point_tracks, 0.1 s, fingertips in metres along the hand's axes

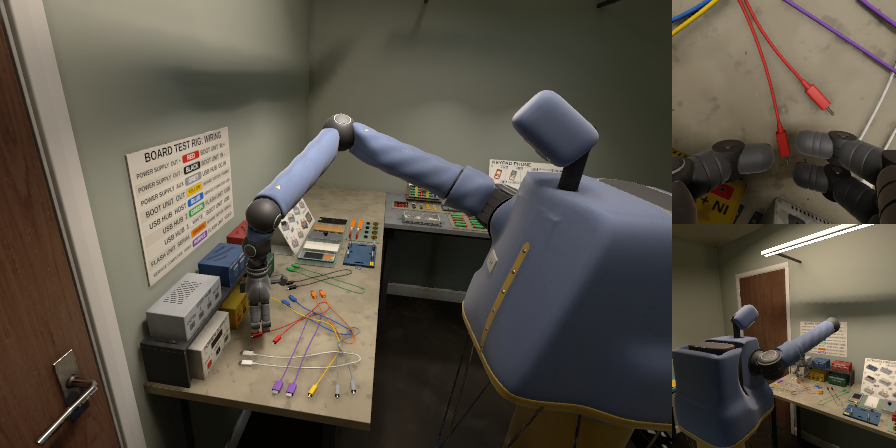R -231 300 1055, -5 92 38, 28 38 -88, 16, tips 0 -20 159, 15 18 160, -15 18 160. Base. Camera 739, 5 -92 -38
0: (256.7, 289.0, 1.009)
1: (257.5, 319.3, 1.071)
2: (258.6, 326.8, 1.040)
3 thumb: (0.000, -0.020, 0.159)
4 index: (0.015, 0.018, 0.160)
5 middle: (-0.015, 0.018, 0.160)
base: (0.000, 0.000, 0.000)

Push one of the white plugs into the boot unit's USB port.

0: (256.1, 289.5, 1.002)
1: (257.1, 319.9, 1.064)
2: (257.8, 327.6, 1.032)
4 index: (0.015, 0.019, 0.159)
